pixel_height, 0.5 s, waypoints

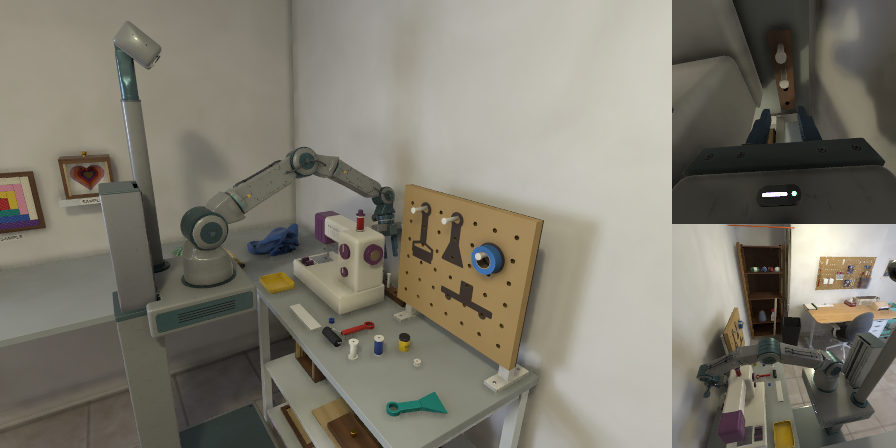R 214 558 1338, 13 95 -27, 89 0 46, 37. Base. Camera 722, 0 31 95, 100 -1 0

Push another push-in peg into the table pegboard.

R388273080499502500500
